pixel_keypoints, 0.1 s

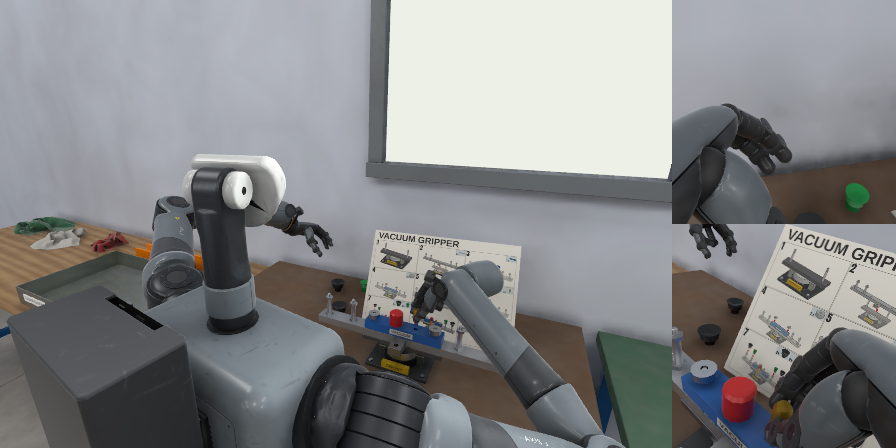R 203 223 902, -42 82 39, 11 -38 92, 8, tips 17 36 123, 25 61 125, 6 60 125, -14 43 56. L -44 86 1282, 58 81 5, -36 31 -88, 64, tips 17 -7 123, 27 -87 125, 6 -87 124, -13 -40 66. Base. Camera 648, -1 -95 -31

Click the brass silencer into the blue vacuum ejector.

R606579501581636505580629497t506531486i499483493m500483491r500500500 L467494500483540504490529497t500500500i500500500m500500500r500499499 B500500500
